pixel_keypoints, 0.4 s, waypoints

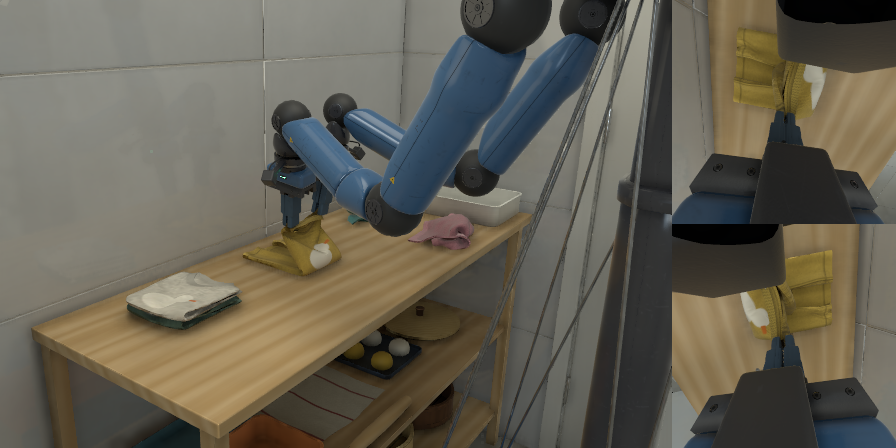R -36 -35 1434, -20 95 26, -81 -31 50, 6. L -96 -9 1352, -4 88 47, 80 31 -51, 3. Base. Camera 526, 2 -95 -31

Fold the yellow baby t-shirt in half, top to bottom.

R481405516478484514467478516 L440421516444499515438496513 B500500500
